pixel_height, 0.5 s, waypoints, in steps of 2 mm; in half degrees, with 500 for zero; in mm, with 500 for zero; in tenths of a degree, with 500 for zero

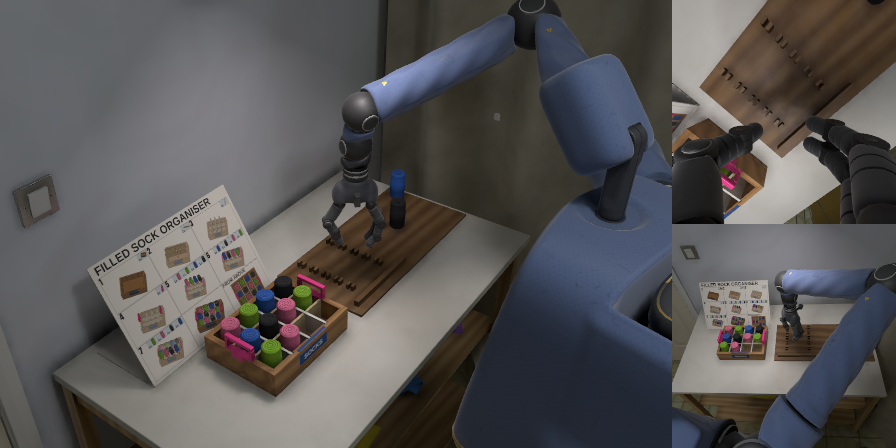R 46 1036 1468, 0 100 0, 99 0 10, 54, tips 0 -39 177, 15 38 178, -15 38 178. Base. Camera 1960, 0 56 83, 100 0 0

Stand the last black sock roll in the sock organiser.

R385200462500500500501t500499500i500500500m500500500
